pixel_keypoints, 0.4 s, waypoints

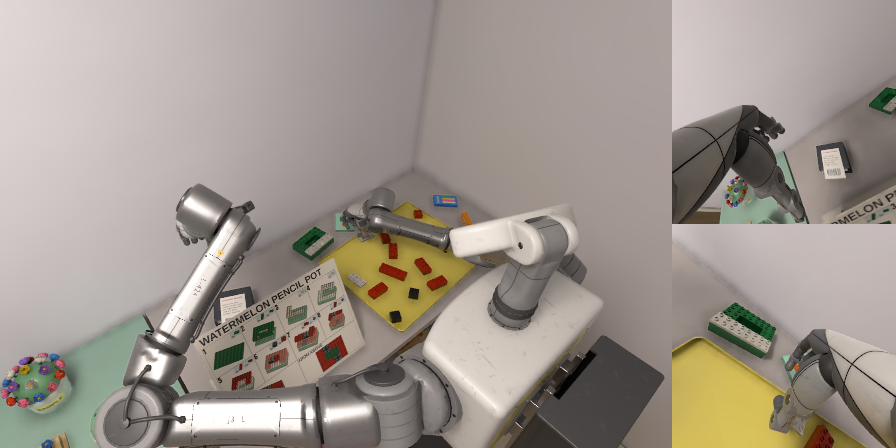R 65 31 1502, 1 73 69, -69 -49 53, 26, tips 15 21 122, 17 80 124, 7 47 80, -11 44 71. L -288 62 930, 1 73 68, 63 52 -58, 104, tips 9 10 133, 25 -112 135, 6 -113 135, -11 -113 131. Base. Camera 1913, -1 -73 -68

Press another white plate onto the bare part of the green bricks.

R561478493563523489553509497t500499500i500500500m500500500r500500499 L361480501 B500500500
